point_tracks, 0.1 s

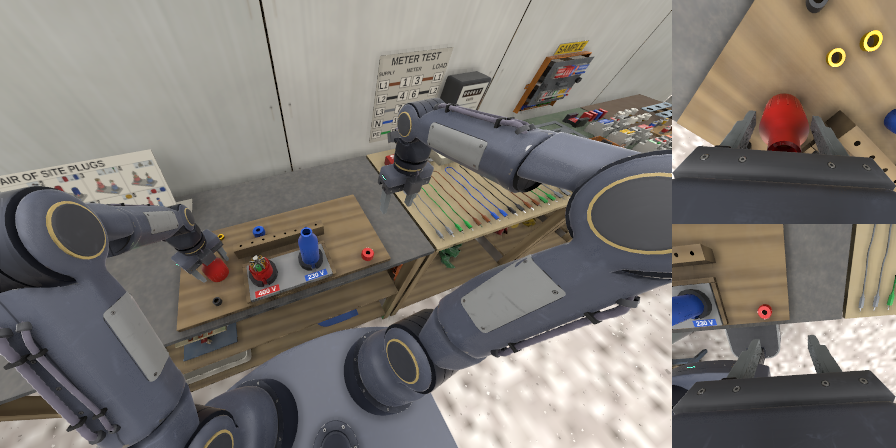R 158 -51 587, 0 62 78, 94 -27 21, 63. L -373 132 683, 0 62 79, 53 -66 53, 74. Base. Camera 677, 0 -62 -78
0: (406.8, 165.9, 0.493)
1: (381.3, 207.6, 0.578)
2: (409.1, 199.6, 0.595)
10: (193.2, 245.1, 0.589)
11: (224.8, 255.1, 0.708)
12: (199.6, 278.6, 0.658)
base: (0.000, 0.000, 0.000)

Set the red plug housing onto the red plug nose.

0: (406.8, 165.9, 0.493)
1: (381.2, 207.5, 0.578)
2: (409.0, 199.6, 0.596)
10: (192.9, 245.3, 0.588)
11: (219.5, 259.8, 0.696)
12: (205.1, 273.3, 0.668)
